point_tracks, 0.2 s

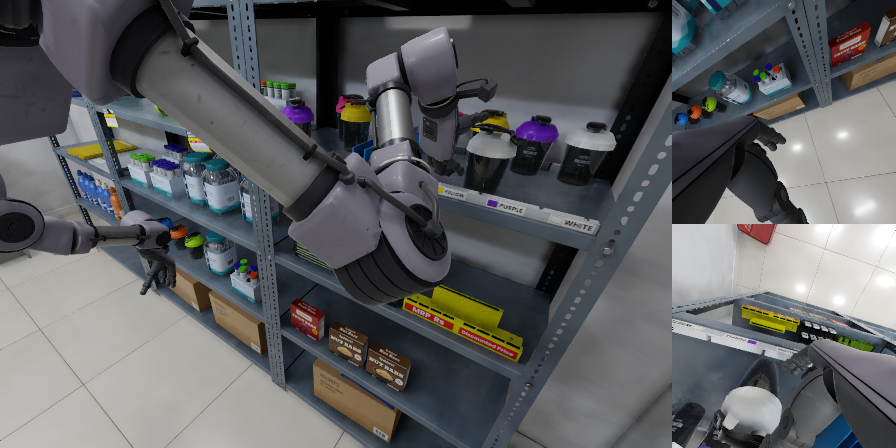R 268 -159 616, 77 -7 63, -30 84 46, 96, tips 15 -11 123, 26 102 126, 5 105 125, -16 105 122, -40 101 104. L -559 198 961, -22 97 4, -15 0 -99, 96, tips 15 12 123, 26 -105 124, 5 -106 125, -16 -106 122, -40 -102 103. Base. Camera 1529, 3 -86 -50
0: (434.0, 138.0, 0.540)
1: (482.7, 115.6, 0.589)
2: (453.9, 170.6, 0.643)
3: (0.015, -0.011, 0.123)
4: (0.026, 0.102, 0.126)
5: (0.005, 0.105, 0.125)
6: (-0.016, 0.105, 0.122)
7: (-0.040, 0.101, 0.104)
10: (164.9, 249.0, 0.956)
11: (143.0, 290.1, 0.903)
12: (169.8, 282.4, 1.018)
13: (0.015, 0.012, 0.123)
14: (0.026, -0.105, 0.124)
15: (0.005, -0.106, 0.125)
16: (-0.016, -0.106, 0.122)
17: (-0.040, -0.102, 0.103)
base: (0.000, 0.000, 0.000)

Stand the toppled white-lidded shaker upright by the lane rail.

0: (424.5, 137.4, 0.563)
1: (483.9, 116.7, 0.589)
2: (449.4, 165.9, 0.662)
4: (0.025, 0.104, 0.125)
10: (165.0, 249.0, 0.956)
11: (143.1, 290.1, 0.903)
12: (169.9, 282.5, 1.018)
